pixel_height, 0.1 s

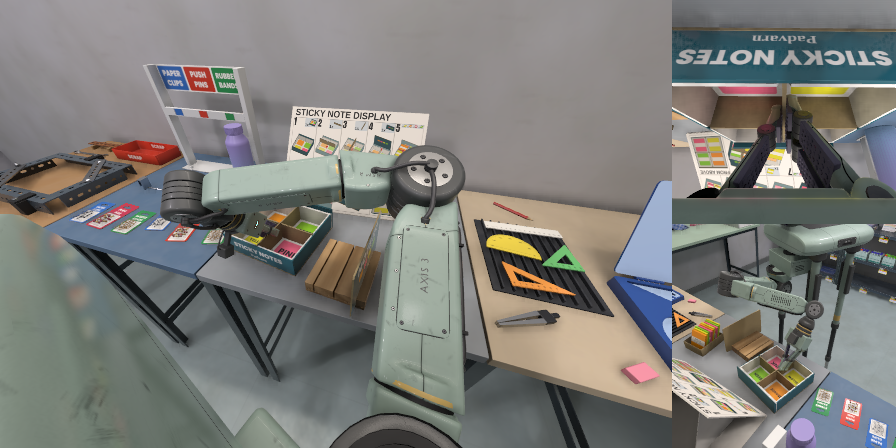R -168 389 437, 27 78 56, -90 0 43, 2. Base. Camera 444, 0 64 77, 100 0 0

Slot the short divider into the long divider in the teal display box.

R271232046499500500498 B500500500
